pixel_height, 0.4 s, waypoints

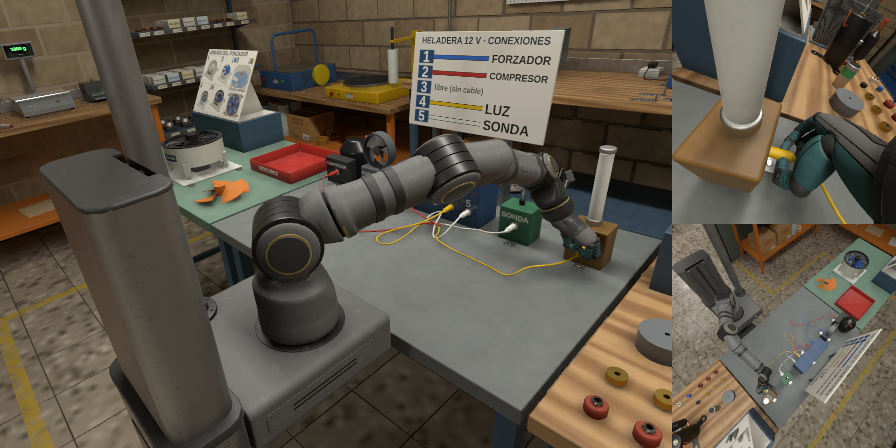R 476 537 817, 24 91 33, 45 20 -87, 1, tips 10 29 90, 16 47 91, 5 38 53. Base. Camera 573, -4 46 89, 100 9 0

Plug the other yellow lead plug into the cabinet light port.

R580252037500500500499t508521486i504480485m500500501 B500500500
